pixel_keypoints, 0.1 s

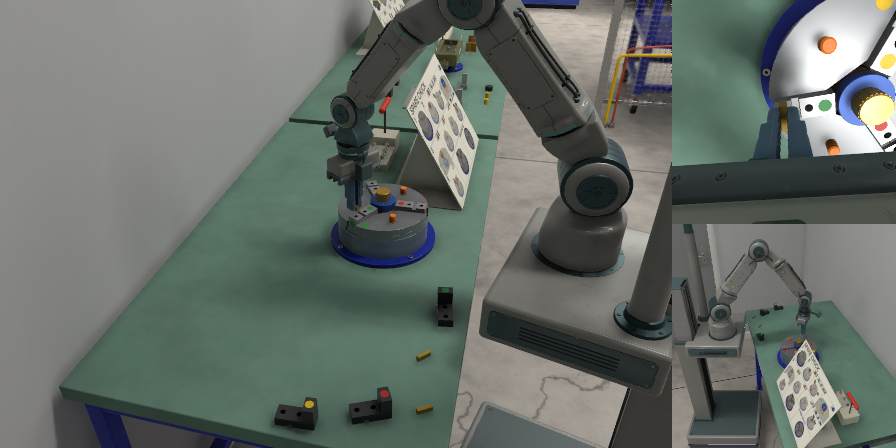R 40 -47 1353, 3 83 55, 78 -36 51, 7. Base. Camera 1679, -4 -84 -55

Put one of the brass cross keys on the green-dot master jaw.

R522397504519471505526466503 B500500500
